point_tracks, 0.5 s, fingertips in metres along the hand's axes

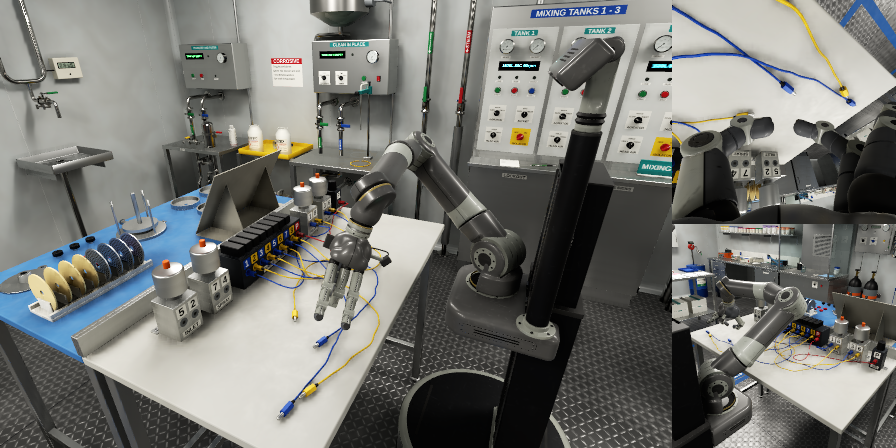R -13 183 914, -36 91 21, 2 23 -97, 24, tips 0 -25 158, 30 124 158, 0 22 160, -30 124 158. Base. Camera 668, -2 -91 -42
0: (347.3, 254.3, 0.889)
1: (329.4, 294.5, 0.935)
2: (329.5, 302.2, 0.893)
3 thumb: (0.000, -0.025, 0.158)
4 index: (0.030, 0.124, 0.158)
5 middle: (0.000, 0.022, 0.160)
6 ring: (-0.030, 0.124, 0.158)
base: (0.000, 0.000, 0.000)

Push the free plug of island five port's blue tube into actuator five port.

0: (341.7, 253.3, 0.883)
1: (325.5, 291.5, 0.940)
2: (318.9, 297.8, 0.899)
4 index: (0.030, 0.125, 0.157)
5 middle: (0.000, 0.022, 0.161)
6 ring: (-0.030, 0.125, 0.157)
